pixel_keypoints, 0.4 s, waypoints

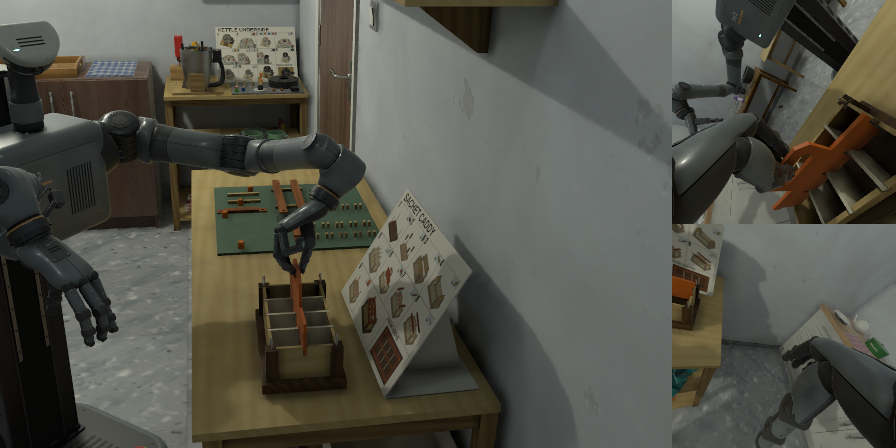R -399 145 1153, -2 91 40, 87 22 -44, 96, tips 17 -13 122, 29 106 123, 6 107 125, -18 107 121. L -80 87 1501, 5 100 -1, 99 -4 15, 1, tips 17 -37 123, 24 -55 125, 6 -55 124, -13 -40 63. Base. Camera 879, 2 -91 -40

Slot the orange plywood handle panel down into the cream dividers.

R234534499 L457466491463555495455556496t502488496i499507498m500506498r500500496 B500500500
